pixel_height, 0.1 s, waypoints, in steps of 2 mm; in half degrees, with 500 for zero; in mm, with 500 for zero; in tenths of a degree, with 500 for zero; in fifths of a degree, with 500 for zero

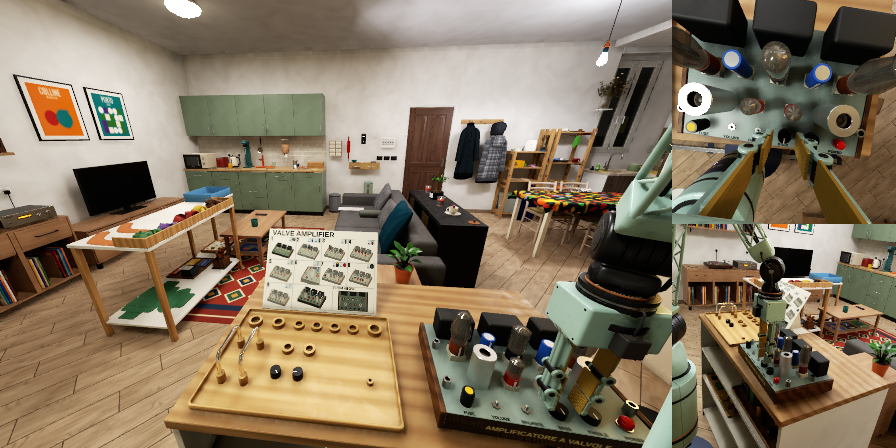R 457 488 331, 0 100 0, 99 0 -15, 43. Base. Head -17 20. Camera 1485, 0 34 94, 100 0 0

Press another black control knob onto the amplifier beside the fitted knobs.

R554385514500502500500 B500500501 E503500
